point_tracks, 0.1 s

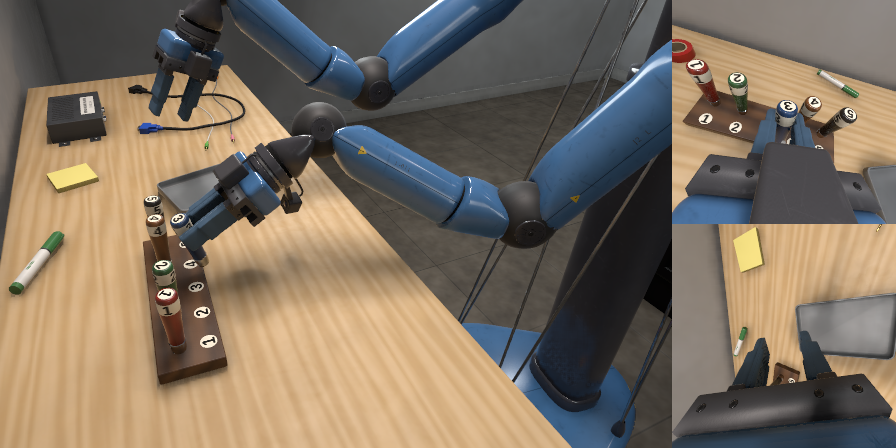R -283 -197 854, -45 80 40, 68 2 73, 43. L -198 11 675, -78 62 -3, -46 -55 70, 23. Camera 490, 1 -83 -56
0: (193.0, 41.9, 0.806)
1: (152.3, 104.7, 0.831)
2: (186.2, 111.5, 0.877)
10: (258.7, 176.1, 0.678)
11: (184.8, 222.2, 0.690)
12: (193.1, 240.1, 0.659)

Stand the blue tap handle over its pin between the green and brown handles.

0: (192.9, 42.0, 0.806)
1: (152.2, 104.8, 0.831)
2: (186.1, 111.6, 0.877)
10: (255.5, 192.4, 0.671)
11: (173.7, 232.1, 0.663)
12: (176.4, 240.8, 0.648)
